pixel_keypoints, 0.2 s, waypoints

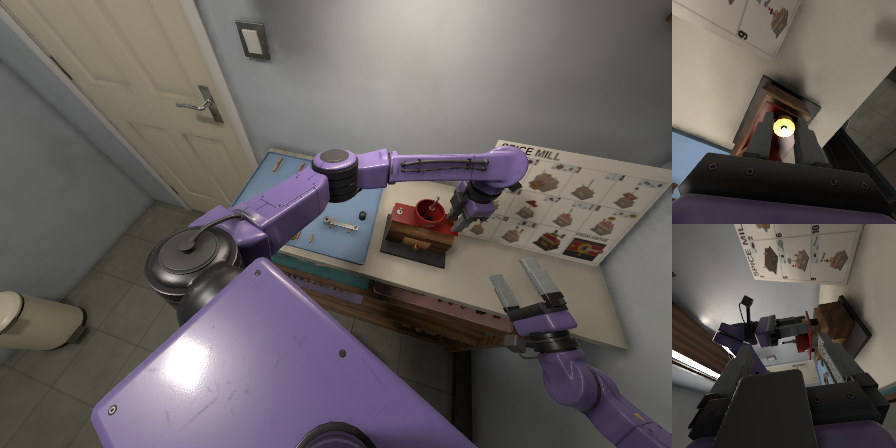R 395 109 502, -14 -84 53, 0 53 85, 94. L 334 -6 628, 0 53 85, 3 85 -53, 31. Base. Head 40 58. Camera 662, 0 -53 -85

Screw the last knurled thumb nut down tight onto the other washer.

L644449476624503480615480480 B500500500
